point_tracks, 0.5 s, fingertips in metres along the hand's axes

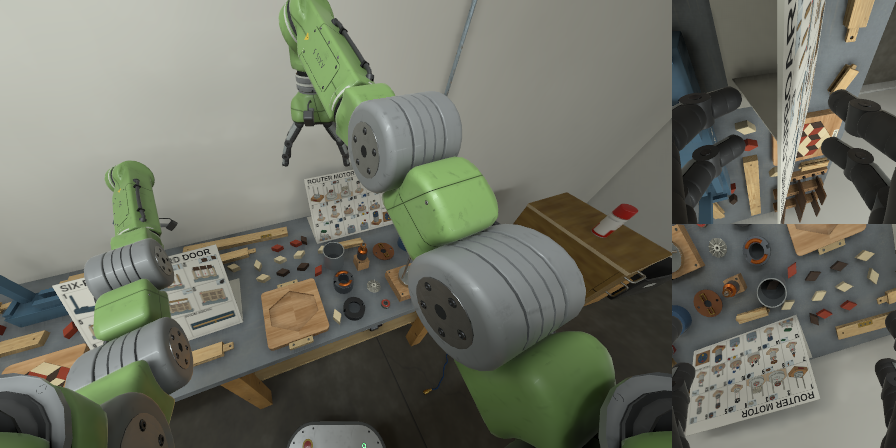R -48 -164 571, 0 71 71, -100 0 0, 126, tips 18 -74 147, 18 74 147, -18 74 147, -18 -74 147. L -567 112 684, -20 90 40, 33 44 -83, 55, tips 18 36 147, 18 -35 147, -18 -35 147, -18 35 147. Base. Head 0 45. Camera 834, 0 -70 -71
0: (311.9, 104.4, 0.486)
1: (345.0, 156.4, 0.571)
2: (285.7, 156.4, 0.571)
3 thumb: (0.018, -0.074, 0.147)
4 index: (0.018, 0.074, 0.147)
5 middle: (-0.018, 0.074, 0.147)
6 ring: (-0.018, -0.074, 0.147)
10: (137.1, 224.6, 0.636)
11: (138.1, 268.6, 0.652)
12: (147.1, 253.8, 0.715)
13 thumb: (0.018, 0.036, 0.147)
14 index: (0.018, -0.035, 0.147)
15 middle: (-0.018, -0.035, 0.147)
16 ring: (-0.018, 0.035, 0.147)
base: (0.000, 0.000, 0.000)
head: (-0.001, 0.785)

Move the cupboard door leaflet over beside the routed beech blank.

0: (311.9, 104.3, 0.486)
1: (345.0, 156.4, 0.571)
2: (285.7, 156.5, 0.570)
10: (138.7, 236.5, 0.649)
11: (139.5, 279.4, 0.666)
12: (148.4, 263.8, 0.729)
14 index: (0.018, -0.036, 0.147)
15 middle: (-0.018, -0.036, 0.147)
16 ring: (-0.018, 0.036, 0.147)
